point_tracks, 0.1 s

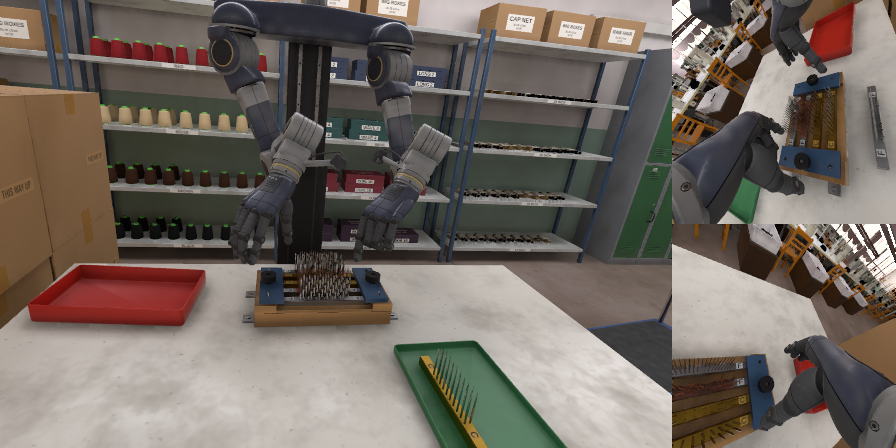R -126 46 714, -9 94 33, -48 25 -84, 96, tips 15 -12 123, 21 106 124, 4 106 125, -13 107 122, -28 104 102. L 79 52 751, -8 94 33, 71 -17 68, 55, tips 15 0 126, 17 -96 126, 5 -45 95, -11 -44 98, -23 -49 97. Base. Camera 417, 8 -94 -33
0: (271.4, 185.8, 0.675)
1: (287.1, 238.3, 0.763)
2: (249.1, 256.7, 0.665)
3: (0.015, -0.012, 0.123)
4: (0.021, 0.106, 0.124)
5: (0.004, 0.106, 0.125)
6: (-0.013, 0.107, 0.122)
7: (-0.028, 0.104, 0.102)
10: (381.9, 191.0, 0.712)
11: (386.1, 244.8, 0.777)
12: (362.0, 253.1, 0.726)
13: (0.015, 0.000, 0.126)
14: (0.017, -0.096, 0.126)
15: (0.005, -0.045, 0.095)
16: (-0.011, -0.044, 0.098)
17: (-0.023, -0.049, 0.097)
base: (0.000, 0.000, 0.000)

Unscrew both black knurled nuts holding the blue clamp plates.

10: (381.8, 191.0, 0.712)
11: (388.6, 243.9, 0.783)
12: (359.2, 254.1, 0.720)
13: (0.015, 0.013, 0.123)
14: (0.016, -0.105, 0.124)
15: (0.006, -0.043, 0.078)
16: (-0.010, -0.040, 0.068)
17: (-0.021, -0.039, 0.060)
